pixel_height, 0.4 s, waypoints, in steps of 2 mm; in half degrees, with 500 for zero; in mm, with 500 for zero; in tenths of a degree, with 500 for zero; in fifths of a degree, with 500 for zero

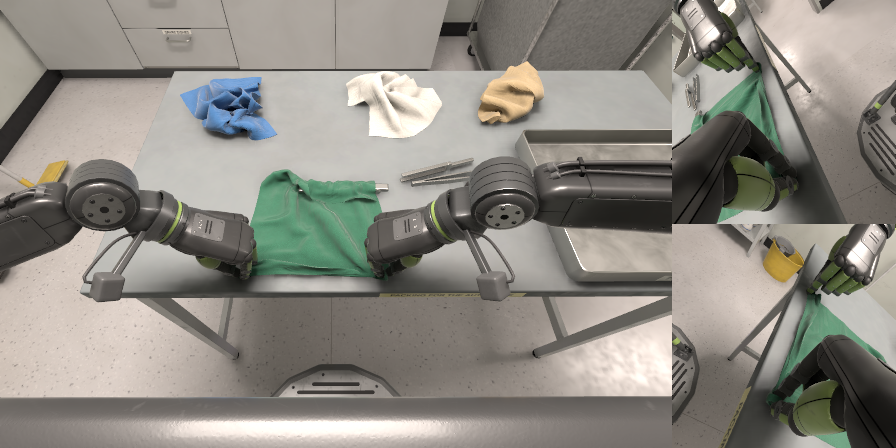R 81 488 214, 0 100 1, -100 0 4, 0, tips 13 40 125, 16 54 126, 6 44 64, -10 42 57, -22 41 51. L -155 489 212, 0 100 0, -100 0 -4, 0, tips 13 -41 125, 17 -52 126, 7 -44 64, -10 -42 57, -22 -41 51. Base. Head 0 58. Camera 1326, 0 85 53, 100 0 0

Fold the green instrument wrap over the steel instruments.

R388270419500500500517t502484500i499515499m500499509r500499507l501499506 L236272419500500500519t501517500i497482499m500501511r500502508l501502508 B500500500
